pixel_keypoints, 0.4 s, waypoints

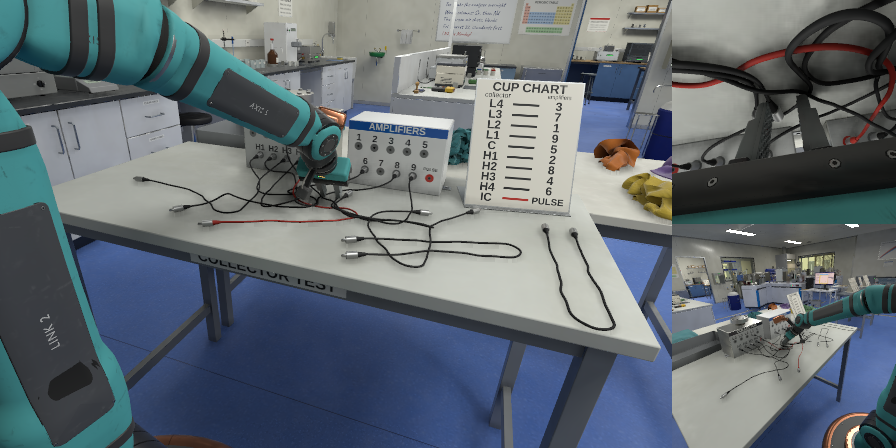R -12 -77 962, 14 43 89, -97 -14 22, 27. Camera 364, 3 -90 -43

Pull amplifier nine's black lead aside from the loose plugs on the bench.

R491407514511449510486445514
